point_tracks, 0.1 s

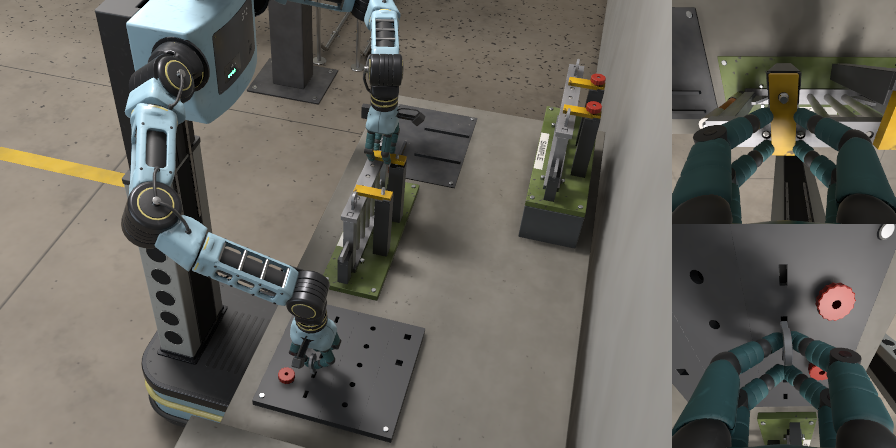R -38 260 1600, 5 61 79, -95 -21 23, 0, tips 18 -6 130, 19 9 131, -19 4 130, -19 -5 130. L 104 -160 1839, 0 74 68, -31 64 -70, 17, tips 19 16 130, 19 -17 130, -19 -17 130, -19 16 130. Base. Camera 1319, 0 -73 -68
0: (311.4, 323.4, 1.505)
1: (320.6, 355.7, 1.598)
2: (311.0, 353.1, 1.602)
3: (0.018, -0.006, 0.130)
4: (0.019, 0.009, 0.131)
5: (-0.019, 0.004, 0.130)
6: (-0.019, -0.005, 0.130)
10: (382.8, 108.8, 1.758)
11: (378.5, 157.5, 1.826)
12: (382.8, 148.0, 1.852)
13: (0.019, 0.016, 0.130)
14: (0.019, -0.017, 0.130)
15: (-0.019, -0.017, 0.130)
16: (-0.019, 0.016, 0.130)
base: (0.000, 0.000, 0.000)

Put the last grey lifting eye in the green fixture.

0: (311.4, 323.2, 1.505)
1: (320.6, 355.6, 1.598)
2: (311.0, 353.0, 1.602)
3: (0.018, 0.021, 0.112)
4: (0.019, -0.033, 0.095)
5: (-0.019, -0.033, 0.096)
6: (-0.019, 0.033, 0.097)
10: (382.4, 112.1, 1.764)
11: (379.1, 158.6, 1.837)
12: (381.7, 152.9, 1.853)
13: (0.019, -0.009, 0.117)
14: (0.019, 0.022, 0.105)
15: (-0.019, 0.021, 0.104)
16: (-0.019, -0.021, 0.107)
